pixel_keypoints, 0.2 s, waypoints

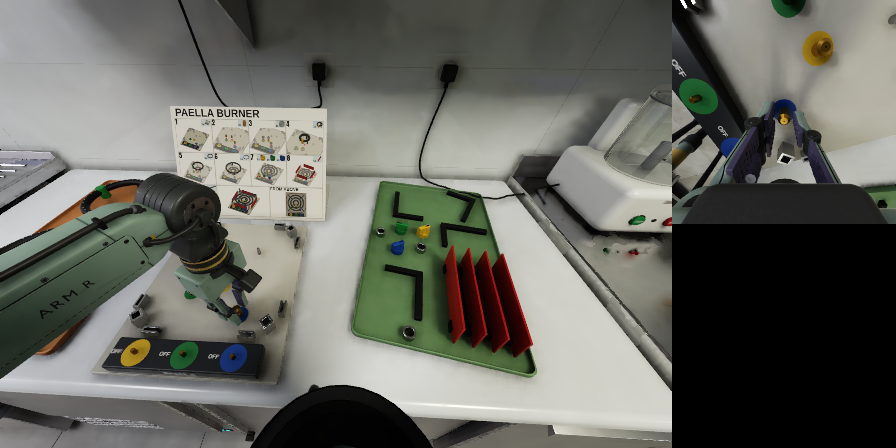R -193 157 473, 0 73 68, 40 -62 67, 24. Base. Head 3 43. Camera 487, 0 -73 -68

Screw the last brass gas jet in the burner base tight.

R378563500401636500397608499 B500500500 E501500
